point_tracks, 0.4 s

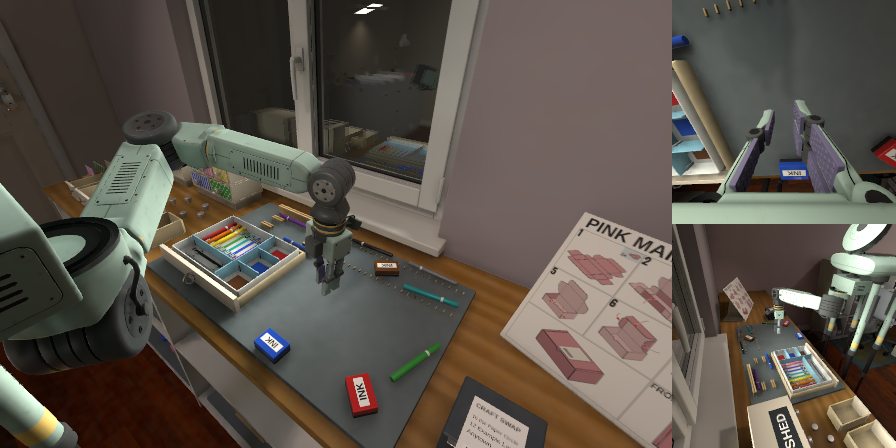R -23 125 680, -7 81 59, 66 47 -58, 24. Base. Camera 563, 0 -84 -54
0: (327.3, 237.1, 0.610)
1: (318.2, 273.6, 0.693)
2: (330.9, 285.1, 0.668)
base: (0.000, 0.000, 0.000)

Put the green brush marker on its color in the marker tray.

0: (367.2, 259.4, 0.561)
1: (355.0, 297.0, 0.643)
2: (369.4, 310.4, 0.615)
